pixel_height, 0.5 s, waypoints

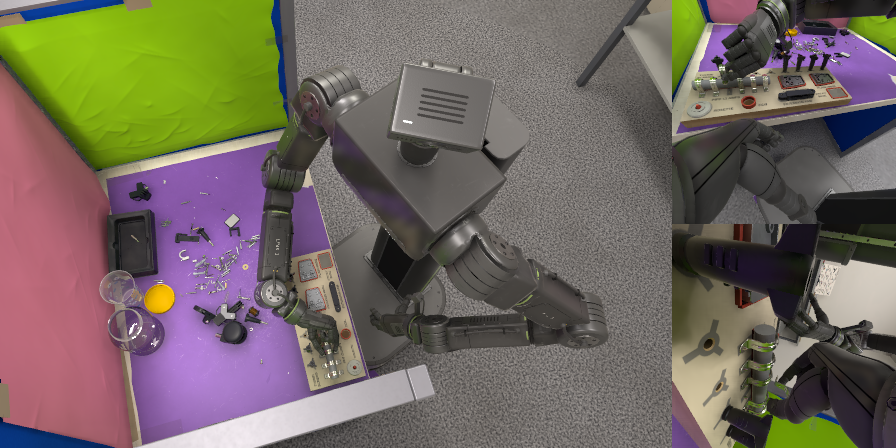R 33 1324 188, 26 50 -83, 96 -4 28, 11, tips 13 22 105, 12 55 106, 6 37 56, -8 35 50, -18 33 45. L 191 1344 303, 8 73 68, 88 -38 30, 81, tips 13 10 103, 18 -89 104, 3 -90 105, -11 -90 102, -24 -88 86. Base. Camera 1385, 4 93 36, 100 -4 0

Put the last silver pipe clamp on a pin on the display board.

R328348054497500502489t500507498i501492498m500500500r500500501l500500500 L390304041 B500500500
